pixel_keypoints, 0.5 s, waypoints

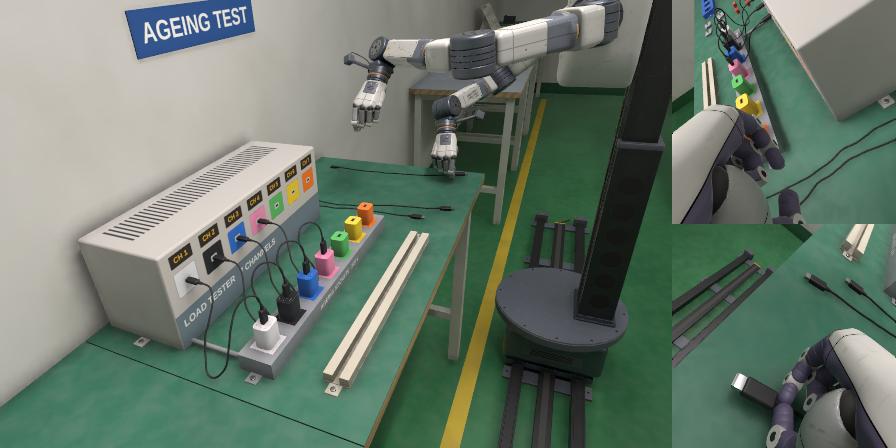R 371 -151 1452, 18 88 44, -32 48 -82, 0, tips 18 38 106, 19 51 108, 7 44 63, -10 41 57, -22 41 52. L 72 -266 1293, -4 85 53, 41 -47 78, 10, tips 18 -29 106, 18 -65 108, 7 -44 74, -10 -40 66, -21 -39 59. Base. Camera 608, -7 -87 -49

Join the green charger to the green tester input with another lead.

R635356461637412460636414461t502515491i503486490m500500499r500502498l500501499 L538313588536367583533372585t500501500i500500500m500500500r500500500l501499499 B500500500
